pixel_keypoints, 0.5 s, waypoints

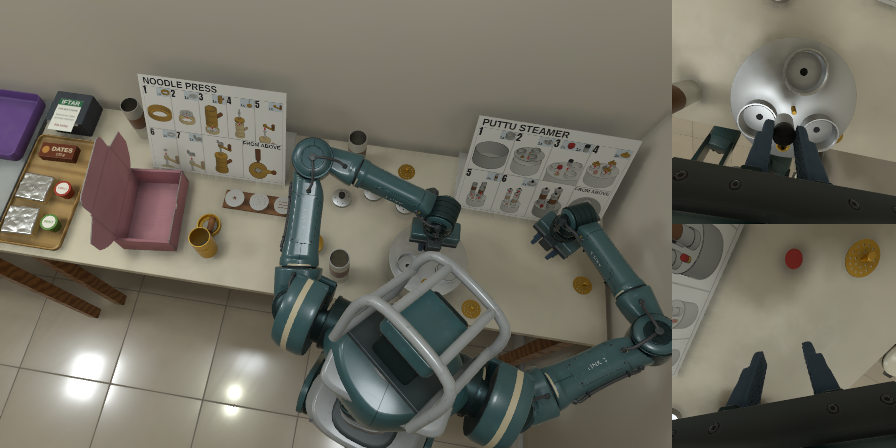R 552 63 1345, -1 37 93, 59 75 -30, 43. L 231 57 1267, 1 39 92, 99 14 -7, 24. Base. Camera 1395, 0 -38 -93

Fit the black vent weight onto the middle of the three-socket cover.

R752506539724515536739543536 L603514515598540514591539513 B500500500
